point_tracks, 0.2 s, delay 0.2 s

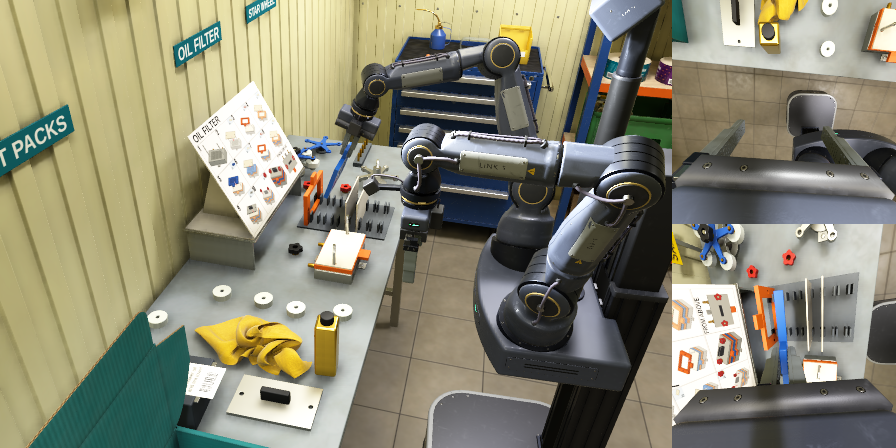R 29 -202 1588, -31 73 61, 91 41 -3, 10. L 145 62 1073, -1 84 54, 24 -52 82, 110. Base. Camera 918, 2 -84 -54
0: (360.3, 113.7, 1.514)
1: (340.7, 148.0, 1.588)
2: (350.5, 152.4, 1.587)
10: (417.9, 201.0, 1.008)
11: (416.3, 237.3, 1.126)
12: (407.3, 276.8, 1.020)
base: (0.000, 0.000, 0.000)

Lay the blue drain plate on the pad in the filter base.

0: (374.7, 133.5, 1.456)
1: (345.9, 159.7, 1.533)
2: (351.7, 164.3, 1.536)
10: (417.7, 201.1, 1.008)
11: (416.1, 237.4, 1.126)
12: (407.1, 276.9, 1.020)
